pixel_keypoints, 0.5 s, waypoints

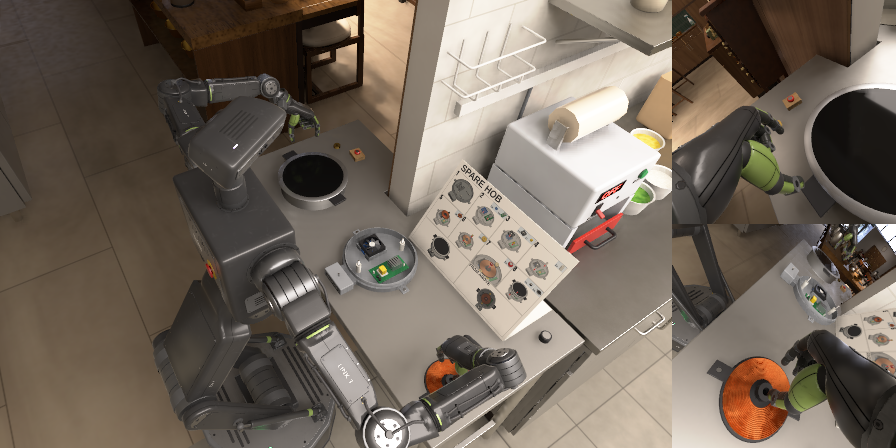R 280 355 1209, -2 63 78, -52 -67 53, 25, tips 15 19 124, 15 74 126, 6 43 74, -10 41 65, -22 39 59. L -107 -304 1686, 4 77 63, -94 25 -25, 47, tips 15 -4 124, 15 -90 125, 6 -44 74, -10 -41 66, -21 -39 59. Base. Camera 1205, 2 -65 -76

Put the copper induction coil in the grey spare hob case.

R628696498622737497610715498t500500500i500500500m500500499r500500500l500500500 L465319500458370499478364501t500499500i500499500m500500500r500500500l500500500 B500500500
